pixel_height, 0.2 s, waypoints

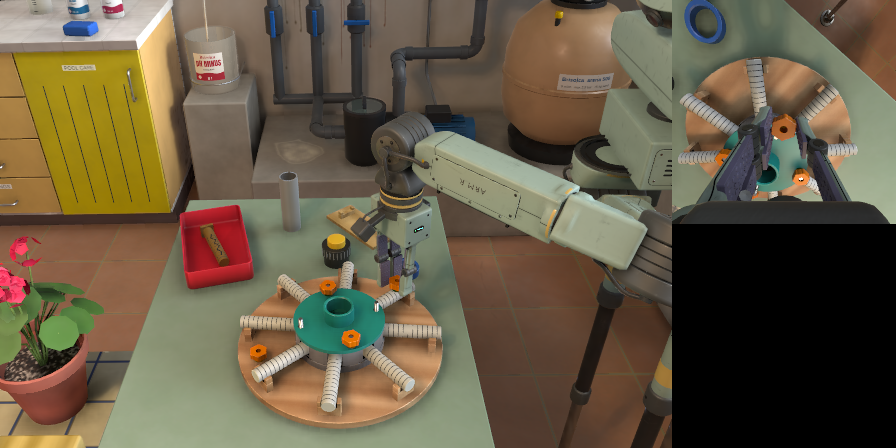R 83 653 801, 0 100 0, 57 0 -82, 26. Base. Camera 775, -1 56 83, 100 2 0

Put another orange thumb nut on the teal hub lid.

R391277124500445500495 B500500500
